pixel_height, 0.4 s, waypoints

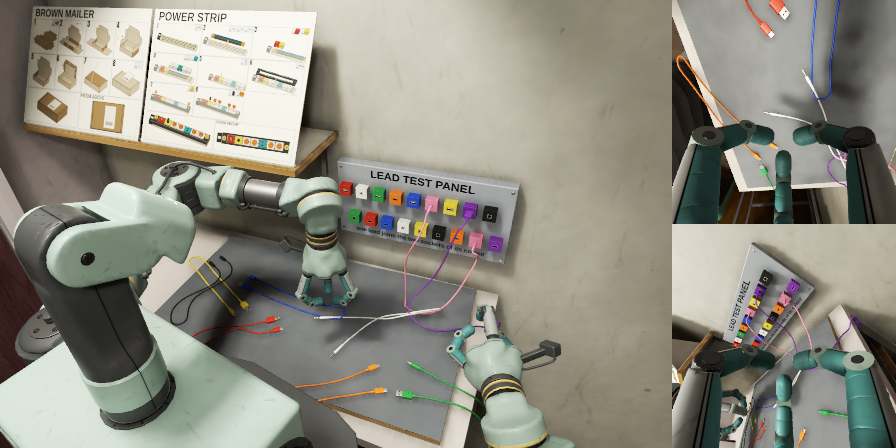R 221 613 574, 6 12 99, 0 99 -12, 22, tips 0 -19 132, 16 10 133, -16 9 132. L -52 658 695, 1 100 -1, -2 1 100, 23, tips 0 19 133, 18 -10 133, -16 -10 133. Base. Camera 799, -3 56 83, 100 6 0

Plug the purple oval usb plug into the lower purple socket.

R483324183500500500501t500499500i500500500m500501500 L331300141500500501501t500499499i500500500m500500500 B508415487
